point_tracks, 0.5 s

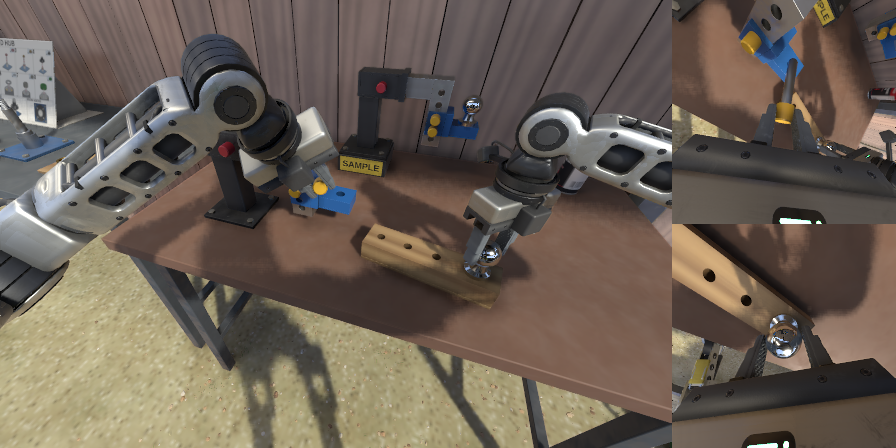R 247 46 447, 0 76 65, 94 -22 26, 48. L -26 -61 426, 35 30 89, 89 -42 -20, 23. Base. Camera 419, 0 -76 -65
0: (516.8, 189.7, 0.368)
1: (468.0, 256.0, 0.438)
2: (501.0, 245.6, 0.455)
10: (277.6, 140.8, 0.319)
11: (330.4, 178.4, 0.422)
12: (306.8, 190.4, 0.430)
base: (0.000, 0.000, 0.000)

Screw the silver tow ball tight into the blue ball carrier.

0: (523.2, 174.8, 0.354)
1: (474.9, 244.7, 0.425)
2: (502.4, 236.4, 0.440)
10: (275.7, 155.9, 0.317)
11: (323.0, 192.2, 0.421)
12: (311.3, 197.0, 0.426)
